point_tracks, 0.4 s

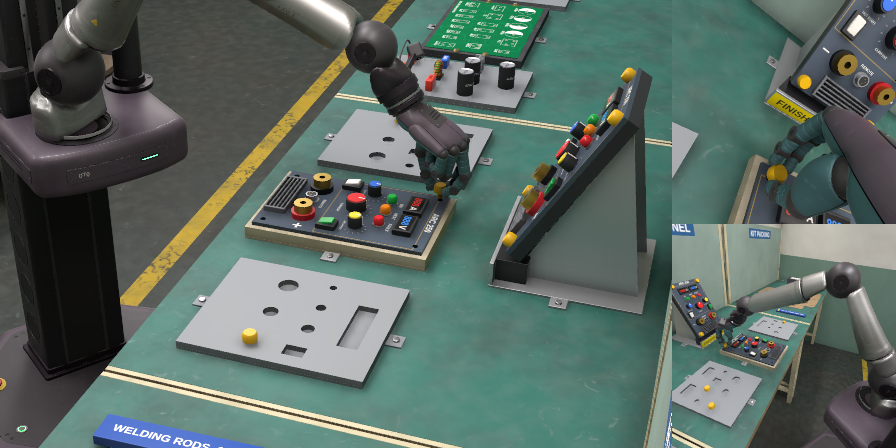R 159 -60 1698, 0 86 52, 89 23 -38, 12, tips 15 32 124, 24 58 126, 6 59 125, -10 43 56, -22 42 51. Base. Camera 870, 0 -86 -51
0: (444.1, 111.8, 1.636)
1: (430.1, 181.3, 1.705)
2: (449.7, 186.0, 1.692)
3: (0.015, 0.032, 0.124)
4: (0.024, 0.058, 0.126)
5: (0.006, 0.059, 0.125)
6: (-0.010, 0.043, 0.056)
7: (-0.022, 0.042, 0.051)
base: (0.000, 0.000, 0.000)

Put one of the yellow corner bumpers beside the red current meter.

0: (444.1, 115.1, 1.634)
1: (434.1, 184.7, 1.702)
2: (446.3, 187.7, 1.694)
3: (0.018, 0.045, 0.121)
4: (0.022, 0.049, 0.123)
5: (0.006, 0.054, 0.123)
6: (-0.011, 0.042, 0.056)
7: (-0.021, 0.042, 0.051)
